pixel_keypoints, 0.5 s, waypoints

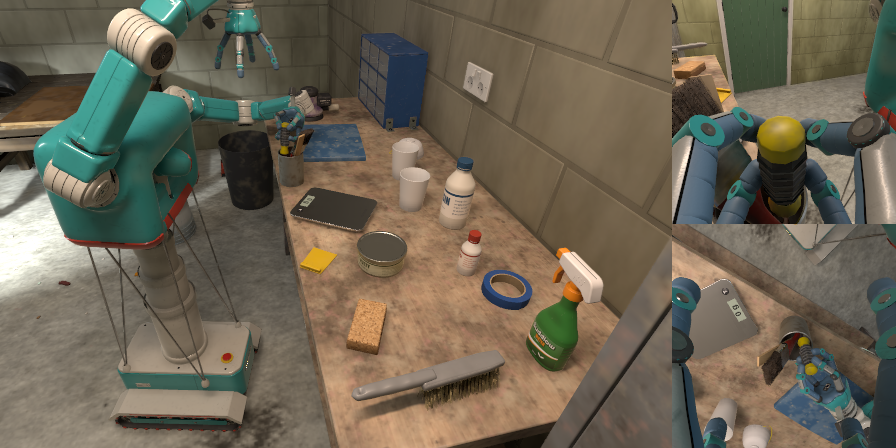R -222 -396 1009, -2 82 58, 2 -58 82, 126, tips 0 -73 123, 72 0 123, 0 72 123, -72 0 123. L -159 -285 1253, -19 64 -75, -69 -63 -37, 31, tips 0 20 120, 21 0 121, 0 -24 122, -23 0 121. Camera 1559, 1 -82 -58

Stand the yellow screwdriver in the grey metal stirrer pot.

R405182500404274500416251500 L458343507444363509453374505t500478487i465496475m498541466r538497470
